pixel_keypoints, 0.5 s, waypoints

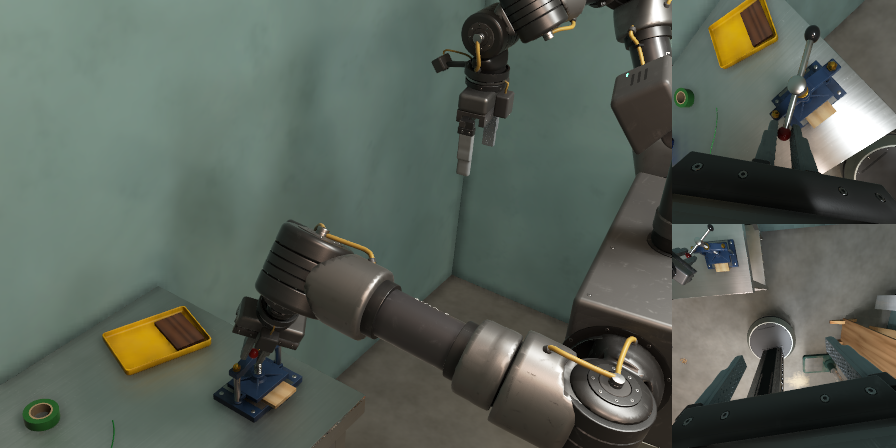R 231 -117 1454, -3 85 53, 47 -46 76, 110. L -142 224 1527, -35 62 70, 93 29 20, 18. Camera 1907, 3 -85 -53

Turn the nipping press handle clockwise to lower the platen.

R647291500 L432633502417697500401683503
